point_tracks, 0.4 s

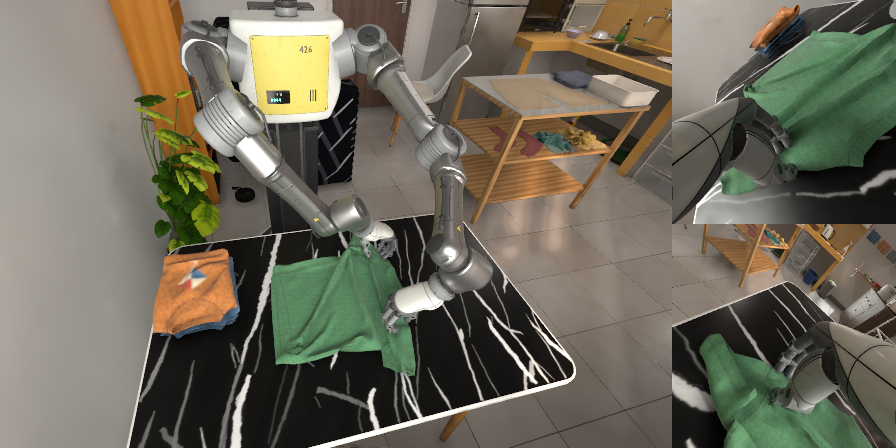R 119 86 969, -4 74 67, 92 -24 31, 23, tips 15 31 134, 25 70 136, 7 70 135, -11 71 131. L 163 242 805, -4 74 67, 99 -8 15, 23, tips 15 -31 134, 25 -70 135, 7 -70 135, -11 -71 131. Base. Camera 1461, 4 -74 -67
0: (378.8, 222.2, 0.888)
1: (367.5, 252.9, 0.962)
2: (379.8, 249.3, 0.976)
3: (0.015, 0.031, 0.134)
4: (0.025, 0.070, 0.136)
5: (0.007, 0.070, 0.135)
6: (-0.011, 0.071, 0.131)
10: (408.3, 289.9, 0.724)
11: (406.9, 316.8, 0.808)
12: (390.8, 318.8, 0.802)
13: (0.015, -0.031, 0.134)
14: (0.025, -0.070, 0.135)
15: (0.007, -0.070, 0.135)
16: (-0.011, -0.071, 0.131)
base: (0.000, 0.000, 0.000)

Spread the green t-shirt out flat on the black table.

0: (378.7, 223.0, 0.890)
1: (367.4, 253.6, 0.964)
2: (379.7, 249.9, 0.977)
4: (0.024, 0.070, 0.136)
5: (0.007, 0.071, 0.135)
6: (-0.012, 0.071, 0.131)
10: (408.1, 290.5, 0.726)
11: (406.9, 317.2, 0.810)
12: (390.6, 319.3, 0.803)
14: (0.025, -0.071, 0.135)
15: (0.007, -0.071, 0.135)
